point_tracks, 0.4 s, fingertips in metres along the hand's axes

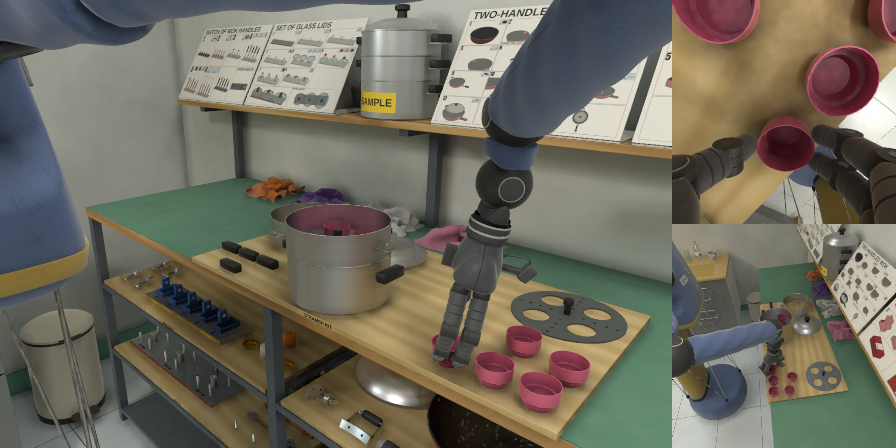R 181 183 807, -20 92 35, -23 30 -93, 51, tips 0 -38 177, 15 36 178, -15 36 178. Camera 473, 0 -95 -31
0: (472.5, 271.8, 0.765)
1: (450.3, 327.8, 0.840)
2: (449.5, 350.9, 0.774)
3 thumb: (0.000, -0.038, 0.177)
4 index: (0.015, 0.036, 0.178)
5 middle: (-0.015, 0.036, 0.178)

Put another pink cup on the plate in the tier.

0: (473.7, 267.5, 0.762)
1: (451.1, 326.9, 0.828)
2: (450.6, 343.5, 0.780)
3 thumb: (0.000, -0.027, 0.175)
4 index: (0.015, 0.029, 0.177)
5 middle: (-0.015, 0.028, 0.177)
